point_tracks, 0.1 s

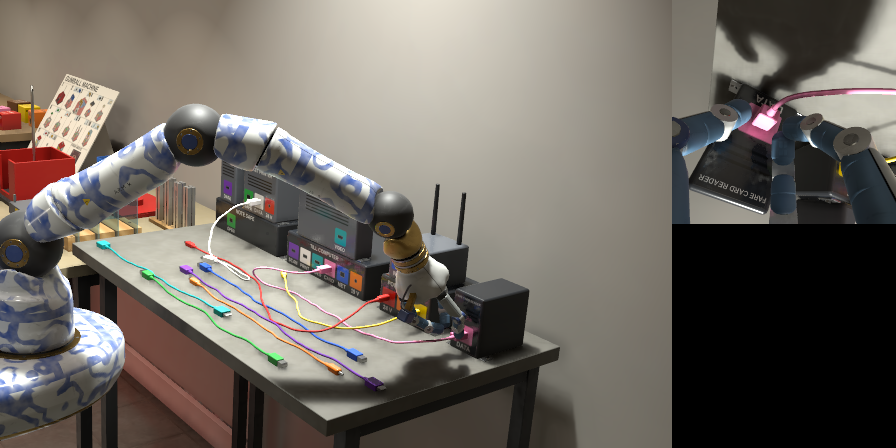R 183 172 1576, 39 74 54, -59 -25 77, 18, tips 0 -36 147, 7 3 146, -6 3 145. Base. Camera 653, 6 -96 -28
0: (417.8, 273.3, 1.510)
1: (449.3, 326.9, 1.561)
2: (434.3, 319.6, 1.590)
3: (0.000, -0.036, 0.147)
4: (0.007, 0.003, 0.146)
5: (-0.006, 0.003, 0.145)
base: (0.000, 0.000, 0.000)

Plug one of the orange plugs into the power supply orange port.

0: (405.0, 269.8, 1.507)
1: (437.7, 325.8, 1.551)
2: (426.5, 318.8, 1.579)
3: (0.000, -0.035, 0.146)
4: (0.004, 0.002, 0.144)
5: (-0.003, 0.002, 0.144)
